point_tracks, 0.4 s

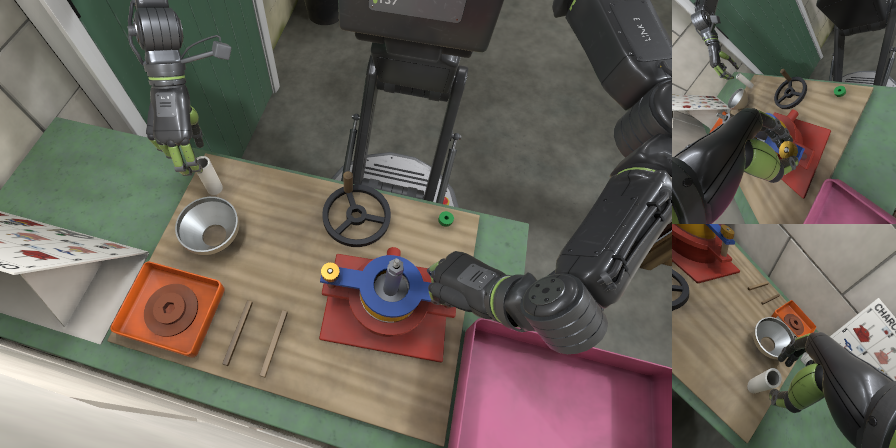R -269 -133 816, 5 47 88, -3 88 -47, 45, tips 15 17 124, 24 77 126, 7 77 126, -10 40 66, -22 39 59. L 186 108 660, 4 46 89, 67 64 -36, 19, tips 19 -29 124, 24 -64 126, 7 -63 125, -10 -43 56, -22 -42 51. Base. Camera 787, -3 -46 -89
0: (171.0, 109.9, 0.710)
1: (198.2, 140.4, 0.831)
2: (192.1, 167.6, 0.801)
3: (0.015, 0.017, 0.124)
4: (0.024, 0.077, 0.126)
5: (0.007, 0.077, 0.126)
6: (-0.010, 0.040, 0.066)
7: (-0.022, 0.039, 0.059)
10: (474.0, 262.7, 0.554)
11: (464.3, 300.9, 0.653)
12: (444.9, 283.4, 0.667)
13: (0.019, -0.029, 0.124)
14: (0.024, -0.064, 0.126)
15: (0.007, -0.063, 0.125)
16: (-0.010, -0.043, 0.056)
17: (-0.022, -0.042, 0.051)
base: (0.000, 0.000, 0.000)

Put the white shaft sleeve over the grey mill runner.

0: (178.1, 121.5, 0.734)
1: (203.4, 149.6, 0.855)
2: (197.7, 176.2, 0.825)
5: (0.007, 0.077, 0.125)
6: (-0.010, 0.040, 0.065)
10: (474.4, 262.1, 0.554)
11: (465.9, 301.8, 0.652)
12: (444.2, 282.1, 0.668)
13: (0.019, -0.026, 0.124)
14: (0.024, -0.067, 0.126)
15: (0.007, -0.066, 0.125)
17: (-0.021, -0.041, 0.051)
